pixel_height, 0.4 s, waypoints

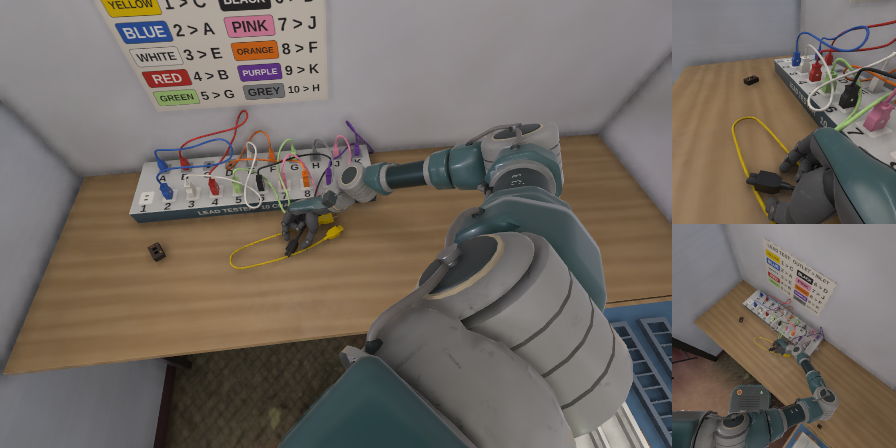R -103 681 387, -29 80 -52, -87 0 49, 20, tips 15 21 124, 15 70 126, 7 44 73, -10 40 66, -22 39 59. Base. Head -45 57. Camera 696, 0 84 54, 100 0 0

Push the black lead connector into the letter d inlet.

R290243016485503489480t502521495i503477493m500500497r500501497l501500497 B500500500 E501500
